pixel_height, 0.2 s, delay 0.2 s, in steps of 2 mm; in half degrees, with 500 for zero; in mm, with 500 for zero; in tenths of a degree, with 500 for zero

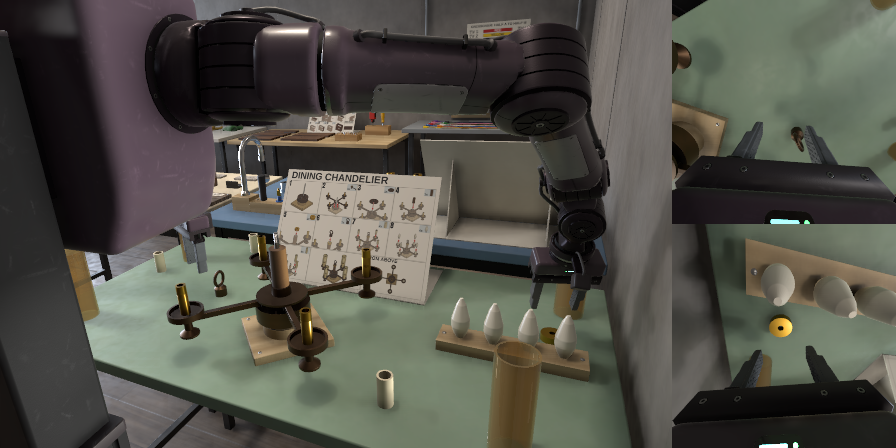R 392 446 762, 4 94 34, -99 -1 16, 61. L -341 410 947, -1 100 -1, -60 0 80, 59. Base. Camera 1308, -2 33 94, 100 5 0

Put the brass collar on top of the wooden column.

R554311420500508499500 L196262449 B500500500
